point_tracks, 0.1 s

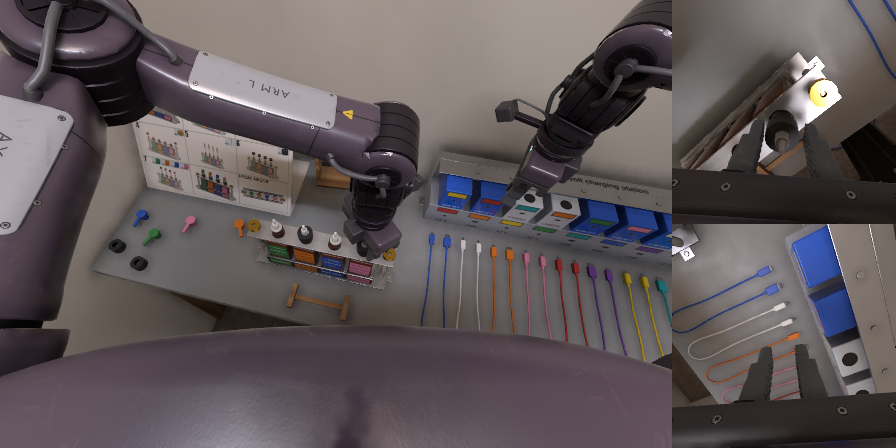R 327 -57 547, 0 48 88, 54 -74 41, 22. L 59 42 582, 0 48 88, 50 76 -42, 38. Base. Camera 679, 0 -48 -88
0: (552.6, 146.8, 0.442)
1: (507.5, 200.4, 0.538)
2: (514.0, 184.9, 0.555)
10: (371.0, 213.4, 0.477)
11: (372.5, 255.9, 0.570)
12: (356.8, 232.9, 0.594)
base: (0.000, 0.000, 0.000)

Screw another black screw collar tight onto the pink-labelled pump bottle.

0: (552.6, 146.8, 0.442)
1: (507.5, 200.5, 0.538)
2: (514.0, 184.9, 0.555)
10: (371.1, 213.5, 0.477)
11: (371.5, 254.4, 0.572)
12: (358.0, 234.6, 0.593)
